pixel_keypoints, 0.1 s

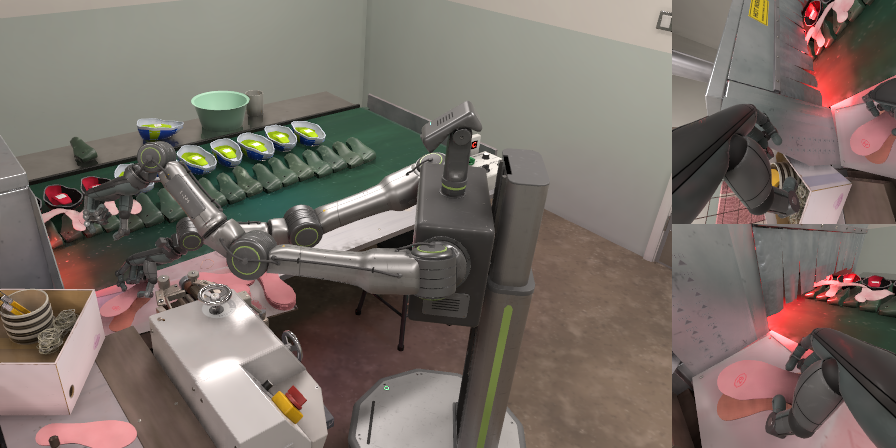R -582 202 1735, -30 95 -5, -88 -26 40, 28, tips 21 24 129, 20 86 130, 7 53 74, -12 51 66, -26 50 60. L -577 28 1517, -22 98 1, 93 21 -31, 36, tips 17 -19 135, 18 -93 136, 7 -52 88, -12 -48 78, -25 -46 71. Camera 1113, 2 -86 -51

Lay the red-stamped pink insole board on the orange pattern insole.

R309546500300608502292604498t499504499i501494497m500499501r500500500l501499501 L279445500279519499259511501t500500500i500500500m500500500r500500500l500500500
